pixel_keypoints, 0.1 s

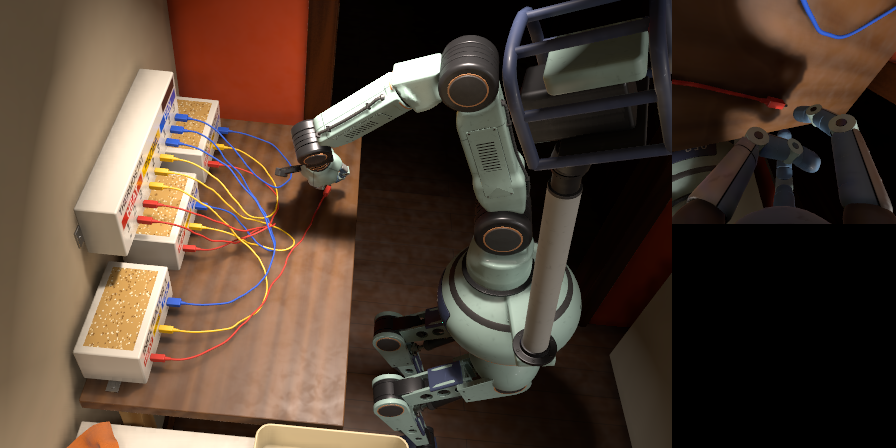R -22 -104 1540, 11 24 96, 34 -92 19, 31, tips 0 28 102, 18 11 147, -18 11 147. Base. Camera 1129, 7 -66 -74

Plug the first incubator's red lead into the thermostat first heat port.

R483413503486453502494420503t500500500i499501500m500500500 B500500500
